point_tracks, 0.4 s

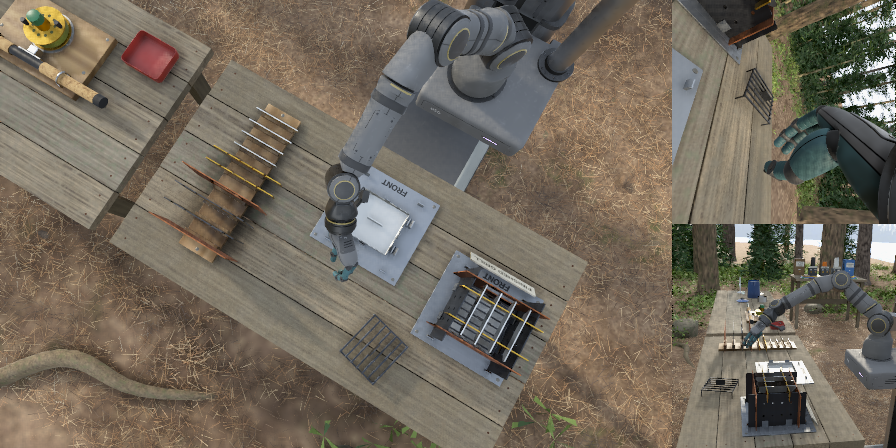R 2 92 982, -33 43 84, 39 87 -30, 20, tips 13 23 105, 18 56 106, 4 56 105. Base. Camera 1919, 0 -14 -99
0: (355.8, 242.9, 0.881)
1: (332.2, 256.1, 0.988)
2: (339.3, 272.3, 0.976)
3: (0.013, 0.023, 0.105)
4: (0.018, 0.056, 0.106)
5: (0.004, 0.056, 0.105)
base: (0.000, 0.000, 0.000)

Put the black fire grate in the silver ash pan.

0: (387.4, 290.2, 0.893)
1: (353.6, 304.6, 0.985)
2: (364.3, 319.5, 0.977)
5: (0.004, 0.056, 0.106)
